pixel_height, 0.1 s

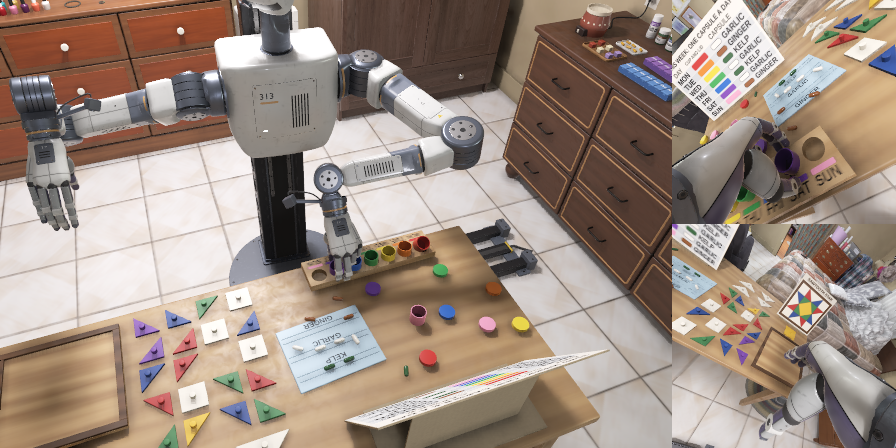R -531 747 798, 0 100 0, 27 0 -96, 96, tips 15 -12 123, 21 106 124, 4 106 125, -13 107 122, -28 104 102. L 14 988 839, 0 100 0, -35 0 94, 46, tips 16 -16 124, 24 -77 125, 6 -77 125, -10 -40 65, -22 -39 58. Base. Camera 1025, 1 71 71, 100 -1 0

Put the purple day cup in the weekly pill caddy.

R072203278 L338262053500500500504t500503500i500500500m500500500r500500501l500500502 B500500500
